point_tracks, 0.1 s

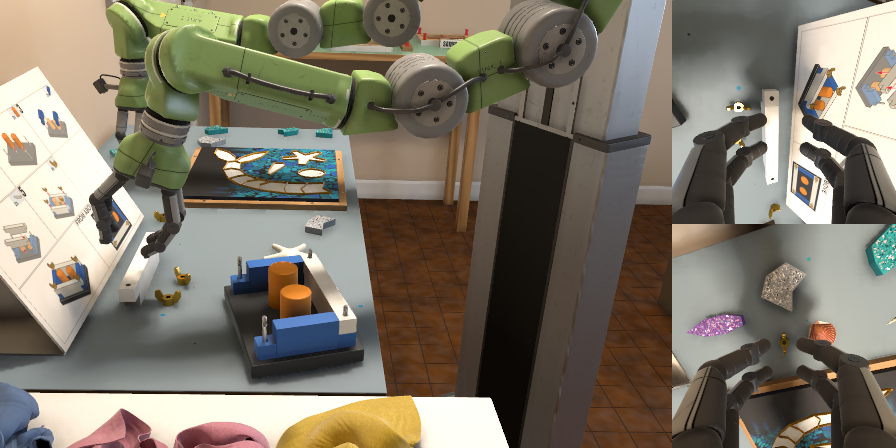R -384 -147 1376, -3 91 40, 20 -39 90, 28, tips 18 -22 147, 18 22 146, -18 22 147, -18 -22 147. L -278 16 936, -37 85 36, -93 -32 -19, 39, tips 18 27 147, 18 -27 146, -18 -27 146, -18 27 146. Base. Camera 500, 3 -91 -40
0: (137.0, 89.3, 1.327)
1: (136.5, 152.8, 1.354)
2: (147.2, 145.7, 1.397)
3: (0.018, -0.022, 0.147)
4: (0.018, 0.022, 0.146)
5: (-0.018, 0.022, 0.147)
6: (-0.018, -0.022, 0.147)
10: (154.4, 155.8, 0.893)
11: (108.4, 227.7, 0.931)
12: (150.9, 241.6, 0.942)
13: (0.018, 0.027, 0.147)
14: (0.018, -0.027, 0.146)
15: (-0.018, -0.027, 0.146)
16: (-0.018, 0.027, 0.146)
base: (0.000, 0.000, 0.000)

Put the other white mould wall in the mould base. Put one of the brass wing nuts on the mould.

0: (137.2, 89.0, 1.327)
1: (136.7, 152.4, 1.353)
2: (147.4, 145.4, 1.396)
3: (0.018, -0.021, 0.147)
5: (-0.018, 0.022, 0.146)
10: (154.6, 155.1, 0.892)
11: (108.6, 227.1, 0.930)
12: (151.1, 241.0, 0.941)
14: (0.018, -0.028, 0.147)
15: (-0.018, -0.028, 0.147)
16: (-0.018, 0.028, 0.147)
